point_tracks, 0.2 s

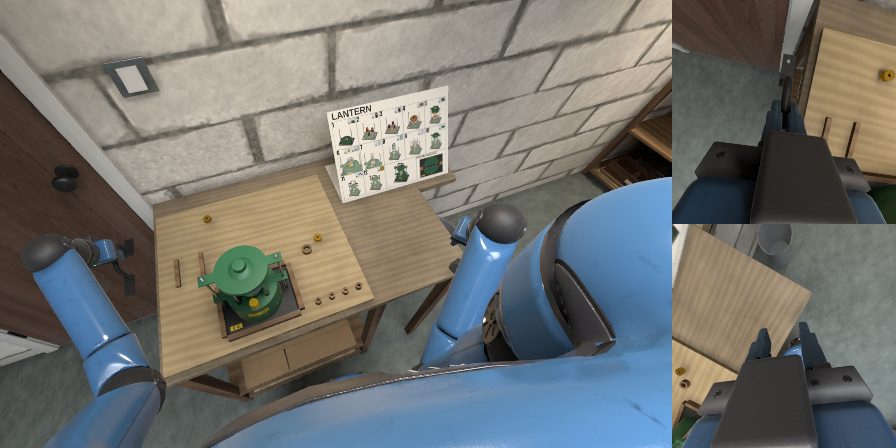R 321 52 734, 15 24 96, 86 45 -24, 42. L -582 87 780, -18 13 98, 93 -31 21, 11. Base. Camera 815, 0 -56 -83
0: (480.1, 234.2, 0.619)
1: (452.6, 238.0, 0.742)
2: (476.9, 249.7, 0.726)
10: (84.4, 254.6, 0.663)
11: (120.3, 254.0, 0.784)
12: (107.5, 258.0, 0.777)
base: (0.000, 0.000, 0.000)

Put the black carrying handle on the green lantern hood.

0: (479.9, 234.2, 0.619)
1: (452.5, 238.0, 0.742)
2: (476.8, 249.7, 0.726)
10: (84.2, 254.5, 0.663)
11: (119.5, 254.1, 0.783)
12: (108.1, 257.6, 0.777)
base: (0.001, 0.045, 0.001)
